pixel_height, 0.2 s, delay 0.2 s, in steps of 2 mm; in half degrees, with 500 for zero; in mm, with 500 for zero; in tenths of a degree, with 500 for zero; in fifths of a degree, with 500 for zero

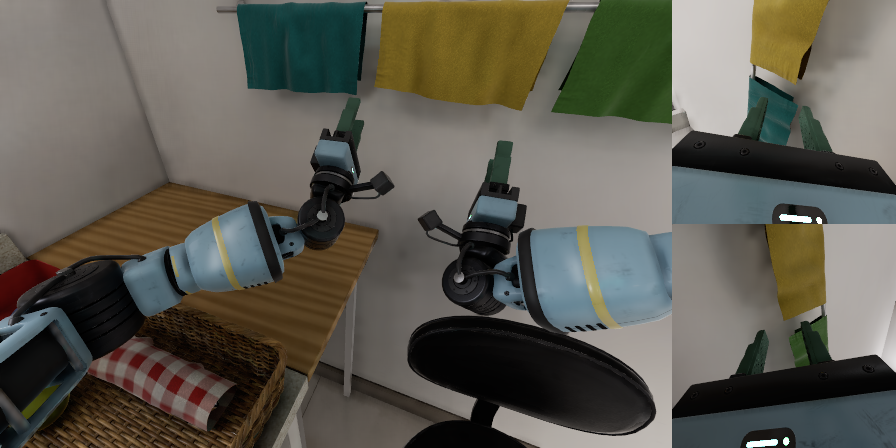R 259 187 448, 29 -62 73, -23 -79 -57, 45. L 34 145 535, 28 -57 78, 20 82 53, 43. Base. Head 10 35. Camera 1391, 0 57 82, 100 0 0

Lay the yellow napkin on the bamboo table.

R482156602500496500500 L354115623500500500500 B500500480 E500499
